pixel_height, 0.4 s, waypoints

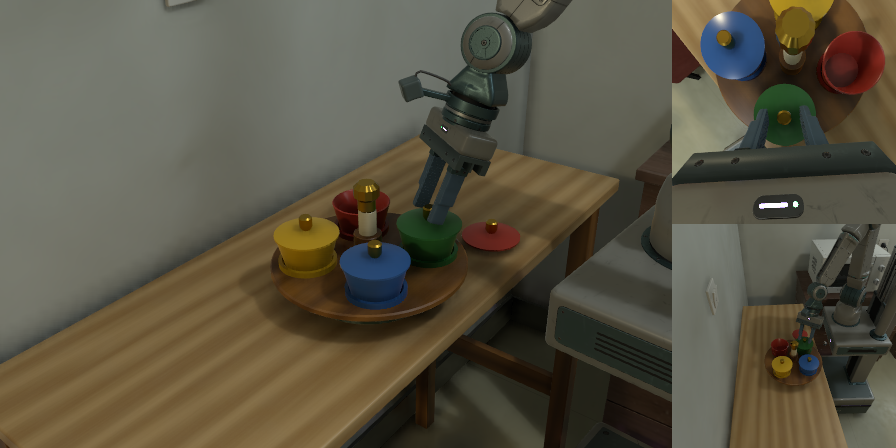R 104 452 858, -36 93 -10, -29 -1 96, 40. Camera 574, -2 48 88, 100 5 0

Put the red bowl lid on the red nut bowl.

R439191136500497500500
